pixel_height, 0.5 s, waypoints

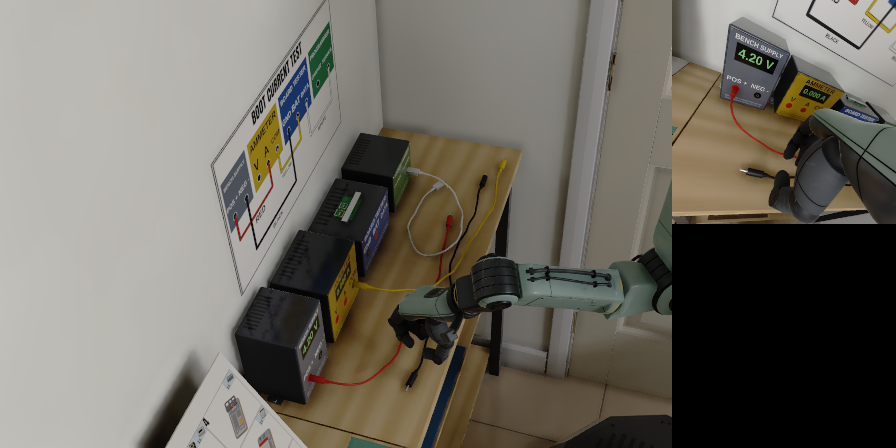R 37 1340 1039, -9 99 -10, -72 1 69, 10, tips 22 36 129, 23 77 131, 8 52 89, -13 48 79. Base. Camera 1389, -6 70 72, 100 8 0

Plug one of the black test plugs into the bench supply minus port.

R423351043501492501501t500500500i500500500m500500500r500500500 B500500500
